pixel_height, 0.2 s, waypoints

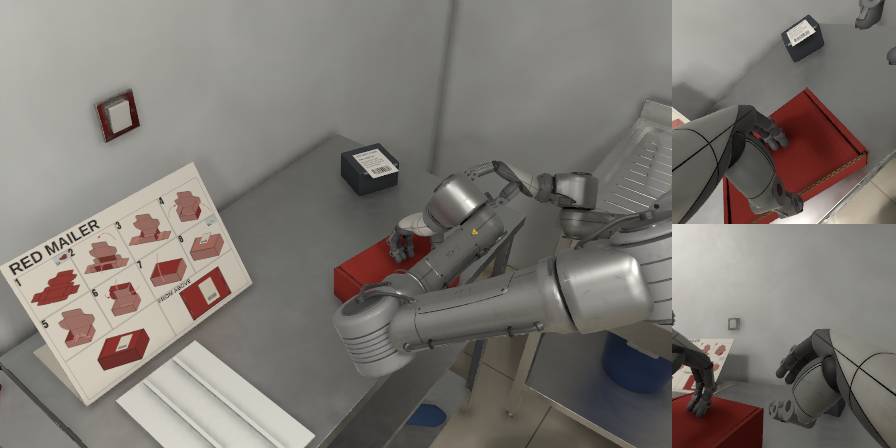R 303 839 1097, -83 53 -17, -52 -64 57, 32, tips 15 26 134, 25 74 135, 6 75 135, -12 76 131. L 186 898 955, 10 99 -12, 64 -15 -75, 71, tips 11 -6 134, 24 -90 135, 6 -95 135, -12 -92 131. Base. Camera 1001, 0 64 77, 100 -1 0

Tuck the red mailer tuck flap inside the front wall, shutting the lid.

R469197162t500500500i500500500m500501500r500500500 L421259105499500499498t500499500i500499500m500501501r500501500
